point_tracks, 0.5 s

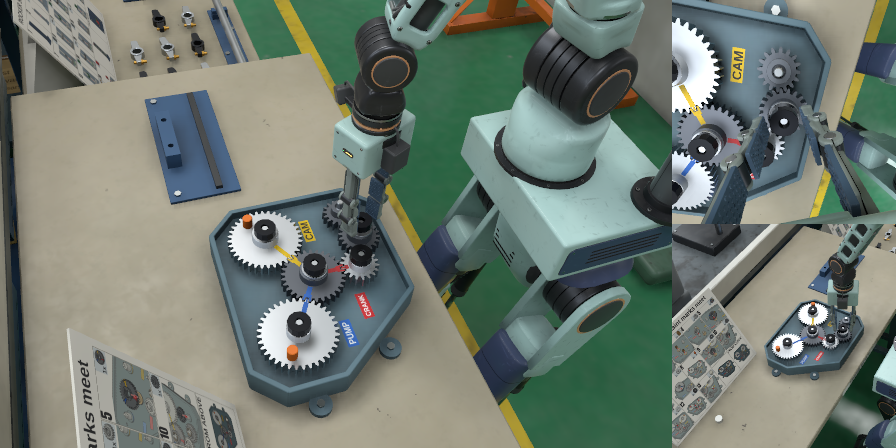R 39 -16 980, -7 65 76, 71 -50 49, 40. Base. Camera 828, 7 -65 -75
0: (369.9, 153.7, 0.889)
1: (347.2, 222.6, 0.965)
2: (375.2, 202.7, 0.995)
base: (0.000, 0.000, 0.000)

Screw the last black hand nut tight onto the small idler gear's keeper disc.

0: (370.0, 153.7, 0.889)
1: (352.4, 218.8, 0.970)
2: (370.2, 206.1, 0.989)
